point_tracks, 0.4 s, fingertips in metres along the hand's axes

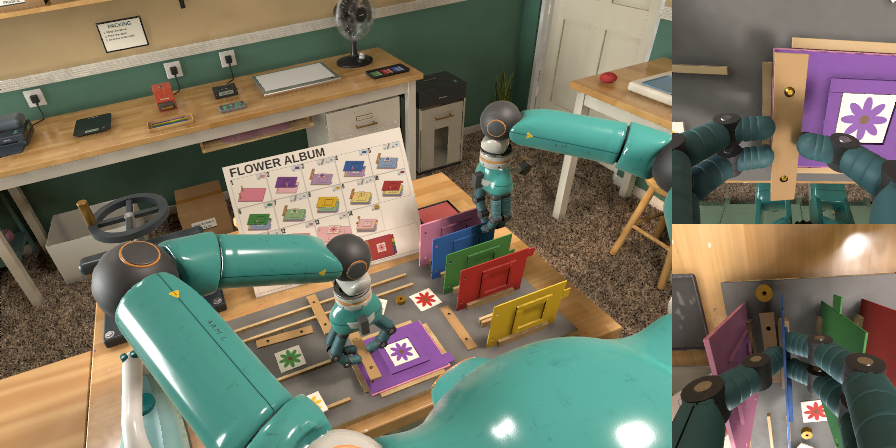R 323 -3 1022, 9 80 59, 35 53 -77, 0, tips 0 -6 145, 12 7 146, -12 7 146. L 48 235 863, 13 79 60, 93 -31 20, 14, tips 0 17 130, 12 -14 130, -12 -14 131. Base. Camera 1638, -10 -80 -59
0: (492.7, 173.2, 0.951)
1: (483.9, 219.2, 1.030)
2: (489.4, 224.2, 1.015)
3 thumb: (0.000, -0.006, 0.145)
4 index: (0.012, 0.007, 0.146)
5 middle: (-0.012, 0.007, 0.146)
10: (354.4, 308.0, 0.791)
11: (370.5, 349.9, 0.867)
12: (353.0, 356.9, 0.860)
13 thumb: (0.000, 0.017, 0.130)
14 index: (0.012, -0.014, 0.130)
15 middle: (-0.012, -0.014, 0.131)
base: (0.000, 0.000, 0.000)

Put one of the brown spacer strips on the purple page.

0: (492.7, 173.1, 0.951)
1: (483.9, 219.2, 1.030)
2: (489.4, 224.2, 1.015)
3 thumb: (0.000, 0.016, 0.131)
4 index: (0.012, -0.009, 0.138)
5 middle: (-0.012, -0.011, 0.137)
10: (355.6, 317.6, 0.804)
11: (367.7, 359.4, 0.879)
12: (357.7, 363.4, 0.875)
13 thumb: (0.000, 0.015, 0.128)
14 index: (0.012, -0.011, 0.130)
15 middle: (-0.012, -0.013, 0.130)
